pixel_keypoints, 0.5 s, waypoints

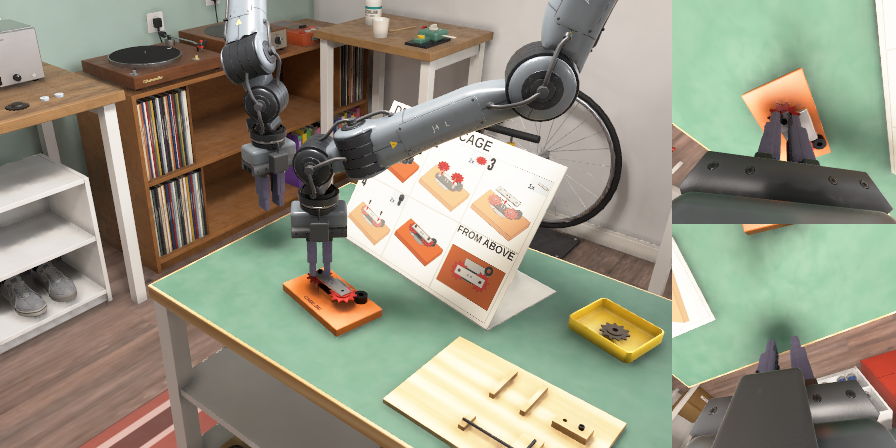R -129 -46 1303, -1 87 49, -81 28 -52, 20. L -29 76 1171, 0 87 50, 100 -2 2, 14. Base. Camera 1539, 0 -87 -49

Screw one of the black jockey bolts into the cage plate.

R432380500443460500426468500 L482473502488558506478565496 B500500500
